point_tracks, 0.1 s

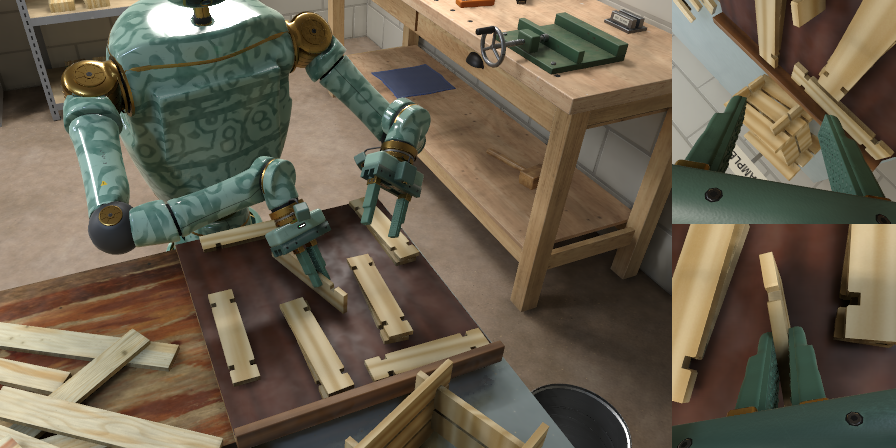R -30 103 1183, 43 90 8, -75 40 -53, 10. L 81 1 1126, -25 93 -27, 76 36 54, 57. Base. Camera 856, 0 -79 -61
0: (291.7, 220.2, 1.172)
1: (324.9, 273.9, 1.190)
2: (313.0, 280.9, 1.175)
10: (394.8, 163.3, 1.159)
11: (395.3, 231.1, 1.147)
12: (364.4, 215.8, 1.105)
base: (0.000, 0.000, 0.000)

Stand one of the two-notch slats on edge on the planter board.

0: (291.6, 221.3, 1.174)
1: (322.9, 276.0, 1.190)
2: (314.8, 280.7, 1.180)
10: (394.9, 163.4, 1.159)
11: (395.3, 231.2, 1.147)
12: (364.4, 215.8, 1.105)
